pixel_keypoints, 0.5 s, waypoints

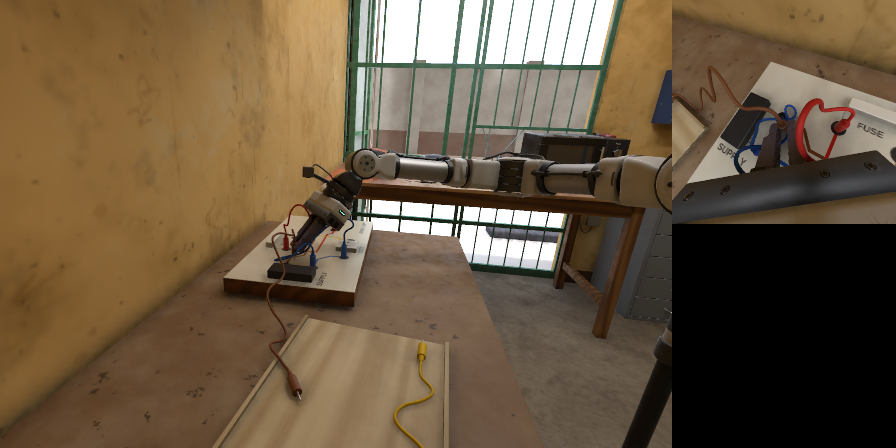R -80 45 772, -62 78 -8, -48 -29 83, 11. Base. Camera 360, 3 -95 -31

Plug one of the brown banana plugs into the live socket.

R487464482455532486451528475 B500500500
